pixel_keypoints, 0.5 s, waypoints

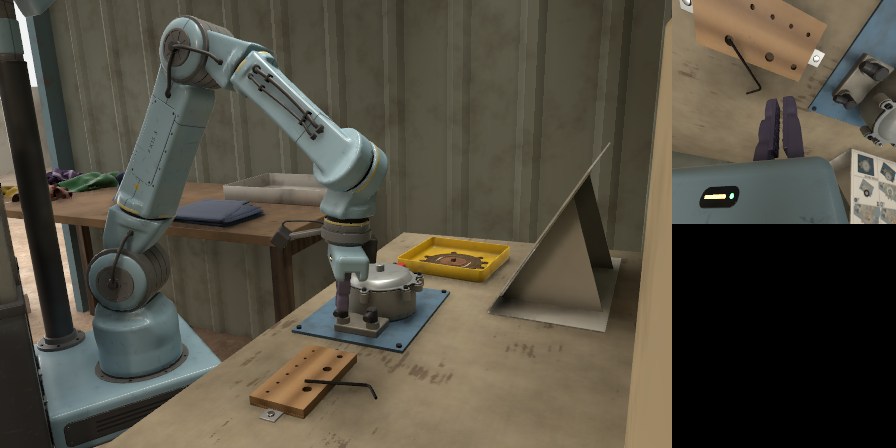R 9 108 774, -6 97 23, -11 -23 97, 5. Base. Camera 405, -4 -97 -24

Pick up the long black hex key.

R540567468524698455518679471 B500500500
